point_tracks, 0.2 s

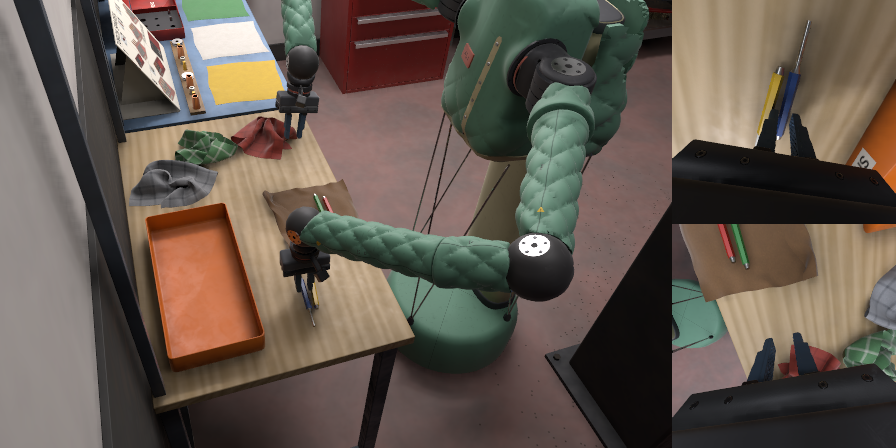R -122 -258 1673, -16 83 54, -93 6 -37, 26. L -78 150 1431, -6 69 72, -96 15 -22, 17. Base. Camera 2011, 5 -69 -72
0: (297.5, 92.8, 1.608)
1: (299.9, 132.6, 1.682)
2: (284.5, 132.7, 1.664)
10: (304.0, 252.2, 1.345)
11: (295.7, 285.8, 1.427)
12: (310.6, 283.2, 1.435)
base: (0.000, 0.000, 0.000)

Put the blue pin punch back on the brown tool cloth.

0: (297.5, 92.8, 1.608)
1: (300.0, 132.5, 1.682)
2: (284.5, 132.6, 1.665)
10: (303.2, 251.5, 1.349)
11: (294.9, 285.2, 1.431)
12: (309.8, 282.5, 1.439)
